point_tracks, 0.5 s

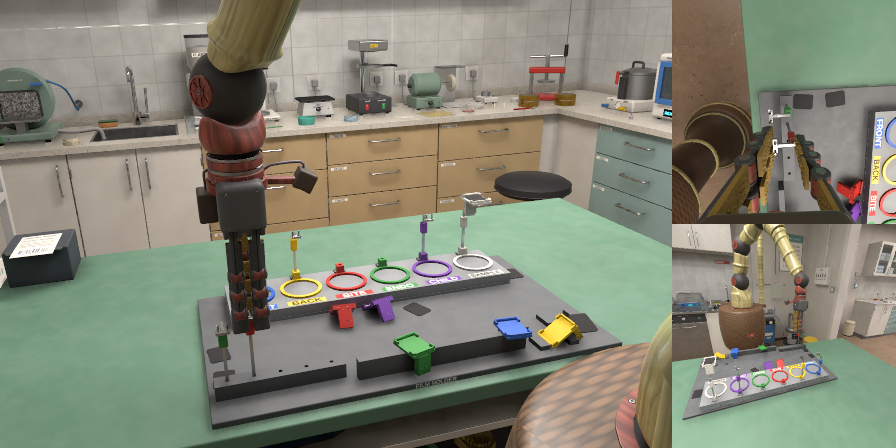R -111 107 731, 2 92 39, -27 -37 89, 26. Base. Camera 483, -3 -94 -34
0: (239.5, 220.0, 0.685)
1: (249.9, 317.0, 0.710)
2: (245.1, 298.7, 0.752)
base: (0.000, 0.000, 0.000)

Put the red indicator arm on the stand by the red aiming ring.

0: (254.9, 168.0, 0.710)
1: (264.0, 262.3, 0.739)
2: (259.4, 249.9, 0.774)
